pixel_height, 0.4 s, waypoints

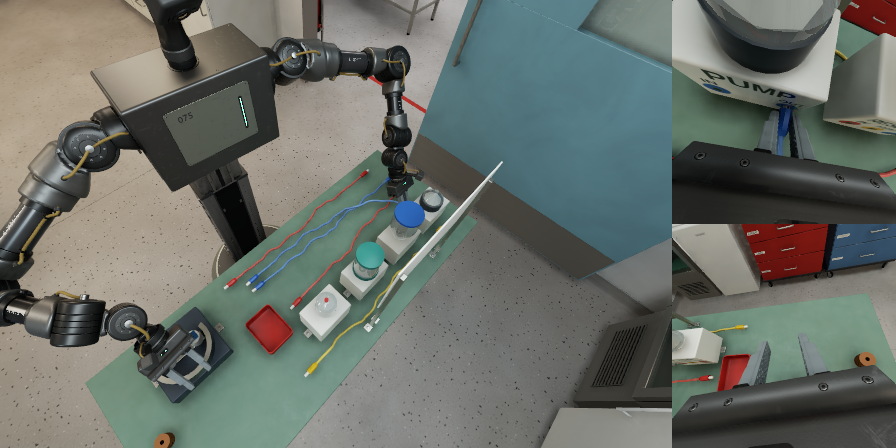R -283 836 58, 60 66 -45, -60 0 -80, 40. L 333 1029 687, 34 83 -44, -68 -11 -73, 16. Base. Camera 1077, 5 87 50, 100 -6 0

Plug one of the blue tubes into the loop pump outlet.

R197376239500500500500 L407207049498499498485 B500500500
